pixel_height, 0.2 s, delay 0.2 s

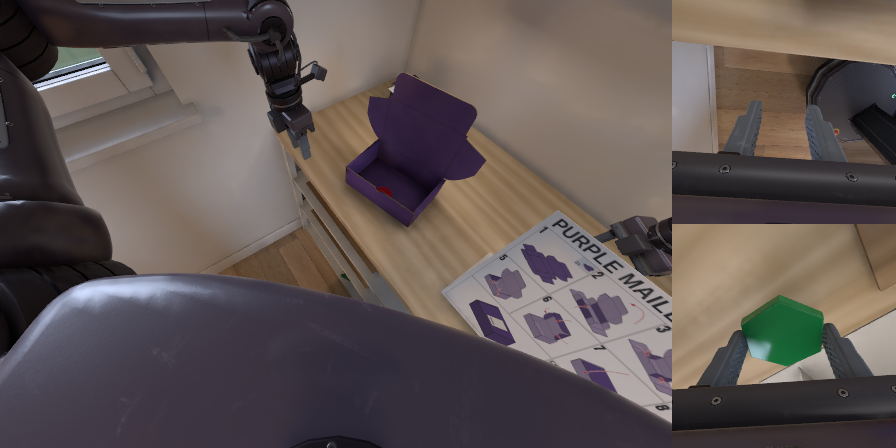R 595 538 185, -17 99 0, 2 1 -100, 69. L -87 438 442, 10 99 -3, 57 -8 -82, 40. Base. Camera 631, 0 88 47, 100 0 0

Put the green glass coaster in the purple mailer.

R553222105501492490496 L300147192 B500500500
